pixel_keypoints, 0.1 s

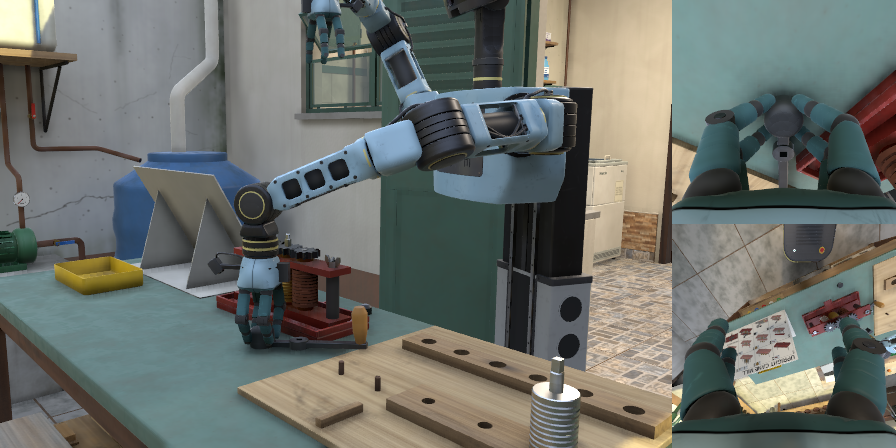R -26 -387 1423, 0 99 15, 31 14 -94, 112, tips 19 -66 131, 19 66 131, -19 66 131, -19 -66 131. L -125 184 1045, 0 99 15, 21 -14 97, 16, tips 19 15 130, 19 -17 131, -19 -18 130, -19 17 131. Base. Camera 363, 0 -99 -15

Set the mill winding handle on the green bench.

R487166500480252500496242500 L424556500428657493424663507t500468479i500545464m500545465r500454464
